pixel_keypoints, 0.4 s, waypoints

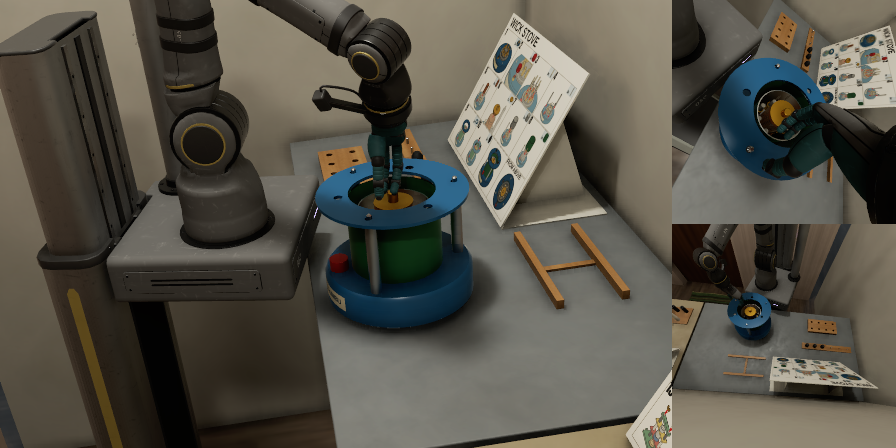R 68 -49 1199, -3 98 19, 30 -17 94, 41, tips 13 13 104, 20 66 105, 5 66 105. Base. Camera 734, -10 -88 -46

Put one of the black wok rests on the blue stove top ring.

R590285537575412550592404539t500504500i499496500m500497500
